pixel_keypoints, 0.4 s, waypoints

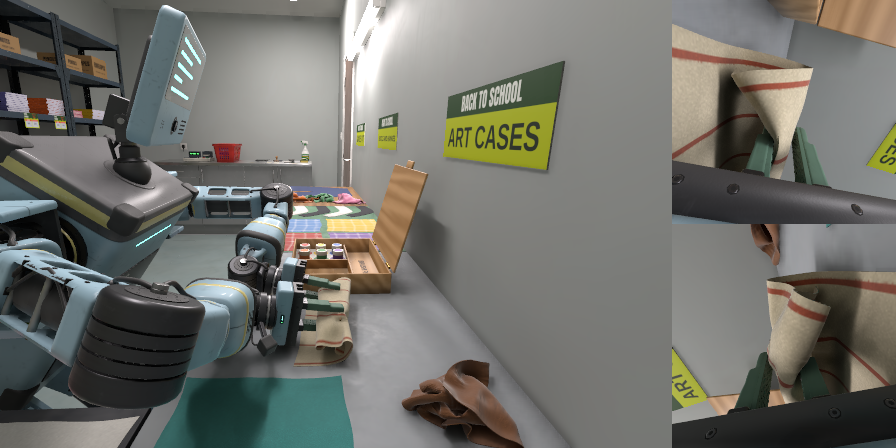R -1 183 688, 96 13 23, -18 96 22, 28. L -5 155 792, 98 19 0, 18 -96 -22, 20. Base. Camera 398, 2 -97 -23

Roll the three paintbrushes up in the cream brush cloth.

R438630500501622501496651499 L445586500 B500500500
